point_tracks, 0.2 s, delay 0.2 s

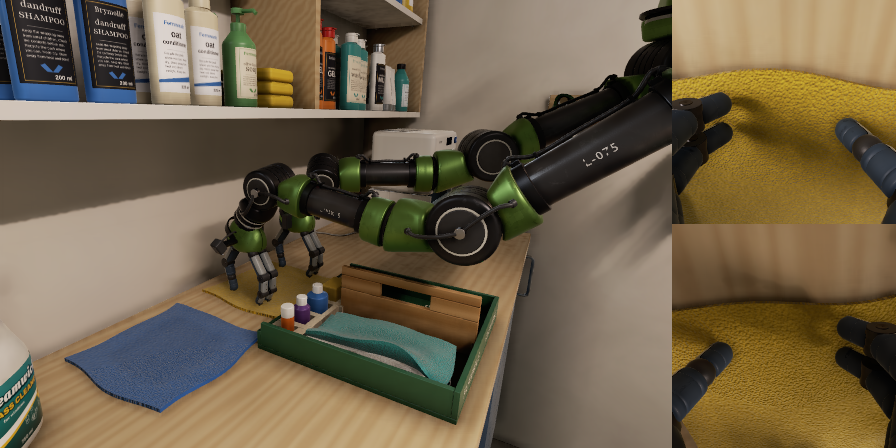R -93 98 954, -2 96 28, 85 17 -51, 72, tips 0 -45 146, 12 44 147, -12 44 147. L -180 134 819, -2 96 27, -81 -18 56, 72, tips 0 45 145, 12 -44 147, -12 -44 147. Base. Camera 386, 2 -96 -27
0: (295.9, 215.5, 0.921)
1: (281.2, 259.9, 0.977)
2: (311.8, 268.3, 0.931)
3: (0.000, -0.045, 0.146)
4: (0.012, 0.044, 0.147)
5: (-0.012, 0.044, 0.147)
10: (245.2, 232.5, 0.787)
11: (232.6, 282.6, 0.845)
12: (263.2, 294.6, 0.794)
13: (0.000, 0.045, 0.145)
14: (0.012, -0.044, 0.147)
15: (-0.012, -0.044, 0.147)
base: (0.000, 0.000, 0.000)

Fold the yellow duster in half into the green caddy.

0: (296.2, 217.8, 0.923)
1: (281.4, 262.0, 0.979)
2: (312.0, 270.5, 0.932)
10: (245.1, 234.6, 0.788)
11: (232.4, 284.5, 0.846)
12: (263.2, 296.6, 0.795)
